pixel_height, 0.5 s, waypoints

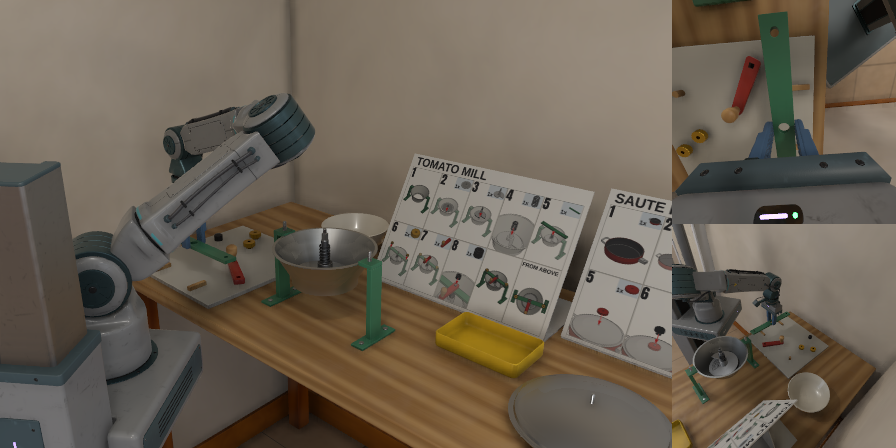R -318 554 1340, 0 100 1, -68 1 -73, 30. Camera 656, 0 36 93, 100 0 0

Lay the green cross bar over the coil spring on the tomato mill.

R233190235500500500470
